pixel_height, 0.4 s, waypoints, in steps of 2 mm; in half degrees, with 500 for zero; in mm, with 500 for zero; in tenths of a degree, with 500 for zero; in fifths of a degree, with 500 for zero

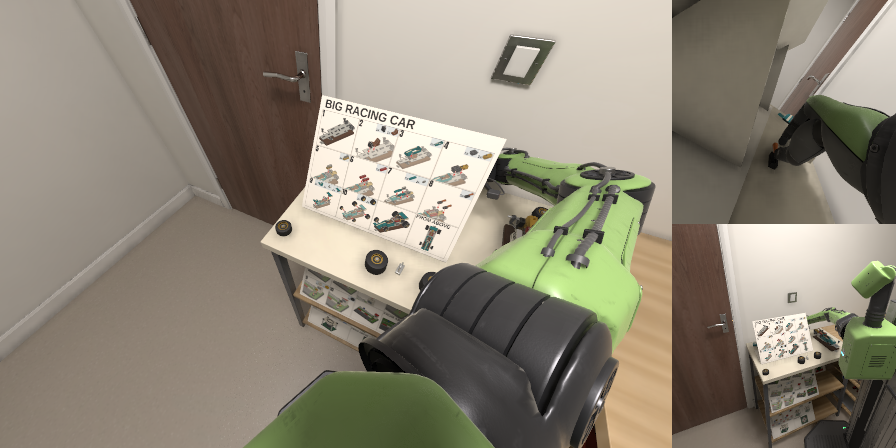R 261 519 561, -46 86 21, -78 -51 37, 0, tips 15 36 125, 16 57 125, 6 44 74, -10 40 66. Base. Head -38 52. Camera 553, 0 79 62, 100 0 0

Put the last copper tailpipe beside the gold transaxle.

R428184016499499500505t500495501i500500500m500500500r500500500 B500500500
